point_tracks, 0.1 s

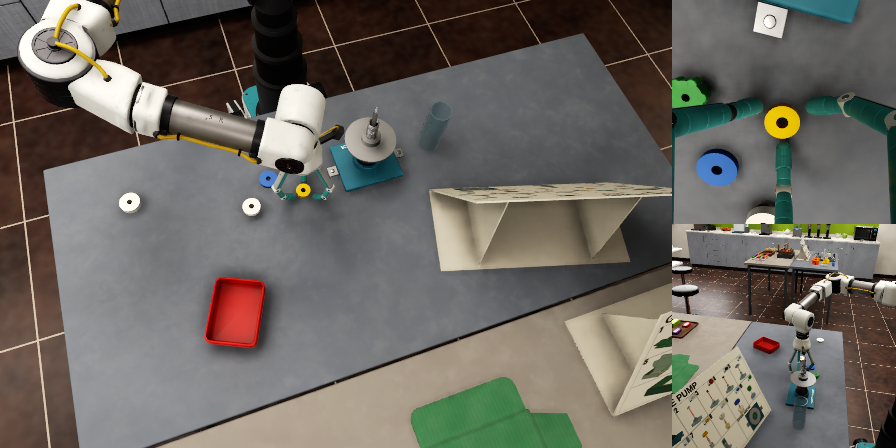R -72 -76 1062, -4 37 93, 4 93 -37, 44, tips 0 -28 199, 25 15 199, -24 14 199. Base. Camera 1791, 4 -37 -93
0: (301.6, 162.7, 0.951)
1: (302.7, 176.2, 1.074)
2: (303.1, 202.0, 1.050)
3: (0.000, -0.028, 0.199)
4: (0.025, 0.015, 0.199)
5: (-0.024, 0.014, 0.199)
base: (0.000, 0.000, 0.000)

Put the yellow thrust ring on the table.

0: (301.6, 162.7, 0.950)
1: (302.6, 174.3, 1.075)
2: (303.1, 204.1, 1.048)
3: (0.000, -0.031, 0.199)
4: (0.032, 0.018, 0.199)
5: (-0.027, 0.015, 0.199)
